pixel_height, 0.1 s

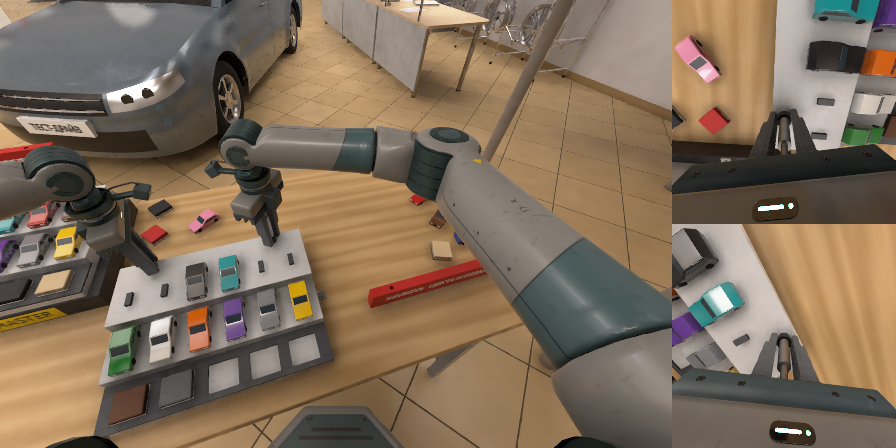R -162 512 414, 0 100 0, 32 0 95, 25. L -428 512 334, 1 100 1, 50 0 -87, 25. Base. Head 0 48. Camera 595, 0 75 67, 100 0 0

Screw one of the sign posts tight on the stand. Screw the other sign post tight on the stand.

R270236083500575500475 L147264083500574502475 B500500500 E499500
